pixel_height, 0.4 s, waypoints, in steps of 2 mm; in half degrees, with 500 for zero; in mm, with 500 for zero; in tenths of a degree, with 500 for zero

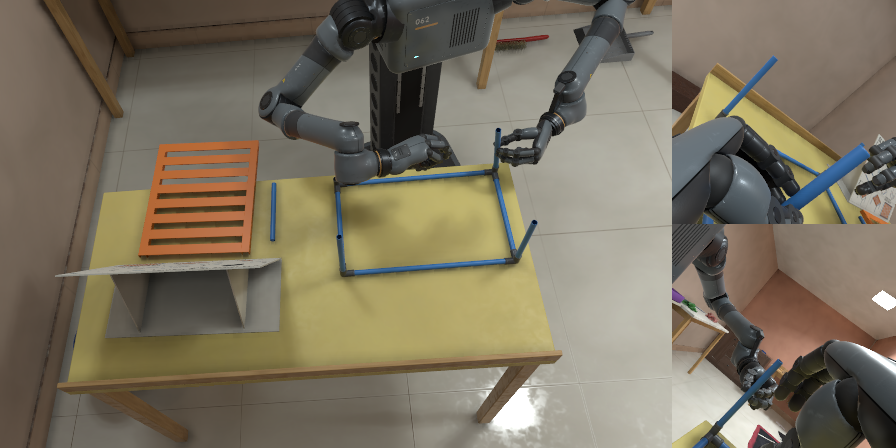R 163 1099 812, 63 76 17, 73 -65 21, 42, tips 17 17 124, 26 76 124, 6 76 125, -13 40 67. L 341 1145 866, -99 14 -6, -7 -6 100, 7, tips 15 -29 124, 24 -53 124, 6 -52 124, -14 -43 56. Base. Camera 2051, -5 86 50, 100 6 0

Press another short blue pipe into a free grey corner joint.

R432158476500500500499t500500500i500500500r500500500 L503148452495500509493t502485496i499507497m500508495r500500500 B500500500
